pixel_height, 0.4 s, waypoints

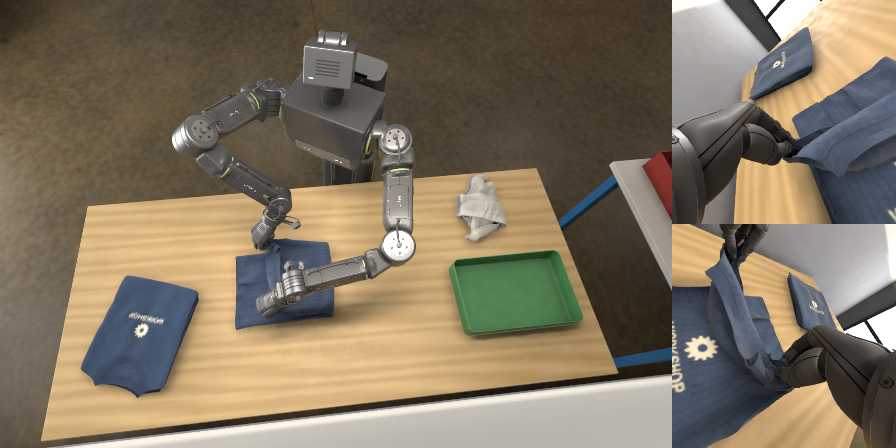R -213 1186 502, 4 100 3, -75 5 -66, 0, tips 12 38 103, 14 52 104, 3 50 104, -11 47 102, -23 48 92. L -190 1186 296, 3 100 1, 96 -3 27, 0, tips 13 -39 102, 19 -44 106, 3 -43 105, -11 -38 103, -23 -40 92. Base. Camera 1320, 1 90 44, 100 -1 0

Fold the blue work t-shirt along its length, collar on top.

R262249095502508496501t506533478i502481492m501490496r500500499l500500500 L263310095501503498500t505470480i496525487m502511494r500500500l499499500 B500500500
